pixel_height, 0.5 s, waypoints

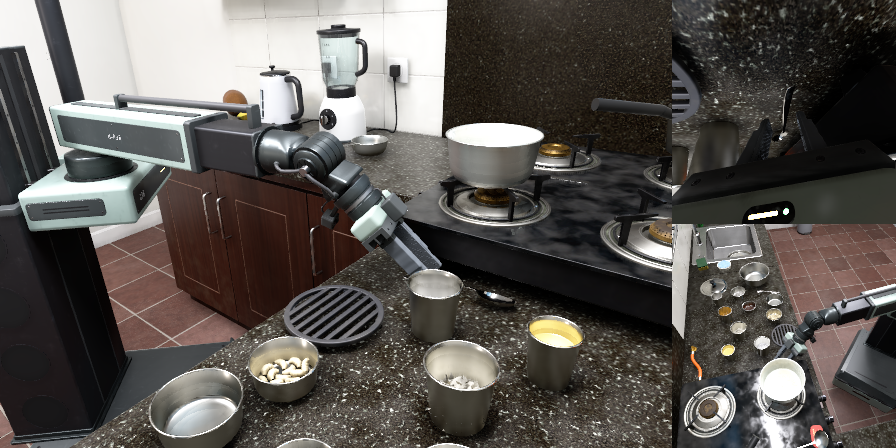R 133 398 676, 66 72 -22, 32 -1 95, 40. Camera 429, -2 41 91, 100 5 0

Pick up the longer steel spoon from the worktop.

R428280013
